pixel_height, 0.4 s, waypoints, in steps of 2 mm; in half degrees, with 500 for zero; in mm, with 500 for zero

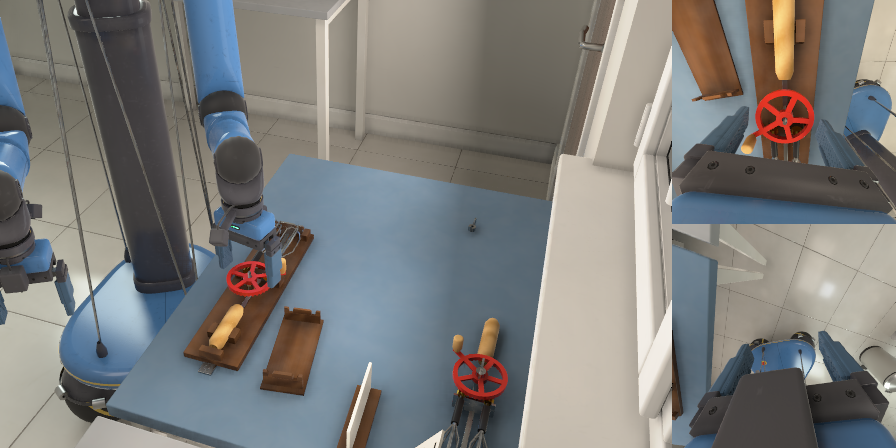R -481 773 769, 0 100 0, -98 0 -19, 94. L -153 798 895, 0 100 -3, -87 2 50, 94. Camera 1631, 0 61 79, 100 0 0

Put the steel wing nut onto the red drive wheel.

R035308430500500500500 L283243433495497498460
